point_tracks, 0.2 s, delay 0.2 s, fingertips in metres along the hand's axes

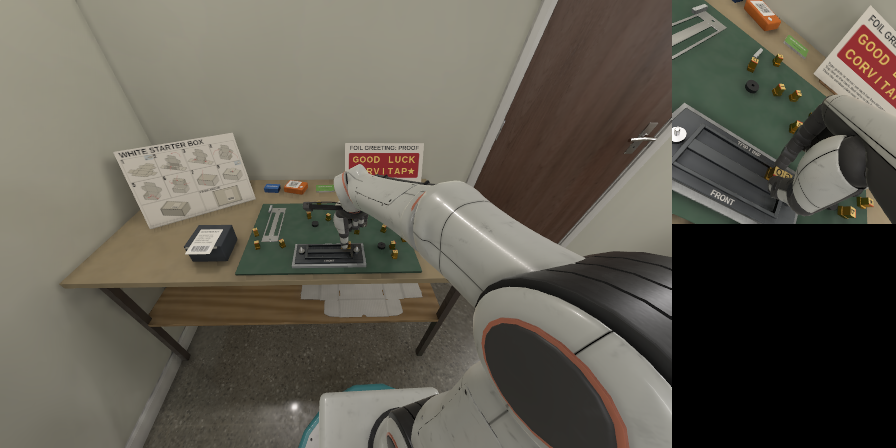R 28 57 749, 1 82 57, 1 -57 82, 1, tips 21 50 176, 23 81 177, 9 64 89, -14 61 79, -31 59 72. Base. Head -3 40. Camera 590, 0 -77 -64
0: (343.5, 209.3, 0.680)
1: (343.3, 242.1, 0.740)
2: (343.2, 238.1, 0.757)
3 thumb: (0.021, 0.050, 0.176)
4 index: (0.023, 0.081, 0.177)
5 middle: (0.009, 0.064, 0.089)
6 ring: (-0.014, 0.061, 0.079)
7 little: (-0.031, 0.059, 0.072)
base: (0.000, 0.000, 0.000)
head: (-0.044, 0.697)

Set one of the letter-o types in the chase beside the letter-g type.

0: (343.7, 209.5, 0.681)
1: (343.5, 242.7, 0.739)
2: (343.3, 238.0, 0.759)
3 thumb: (0.021, 0.048, 0.176)
4 index: (0.023, 0.084, 0.177)
6 ring: (-0.014, 0.062, 0.079)
7 little: (-0.030, 0.059, 0.072)
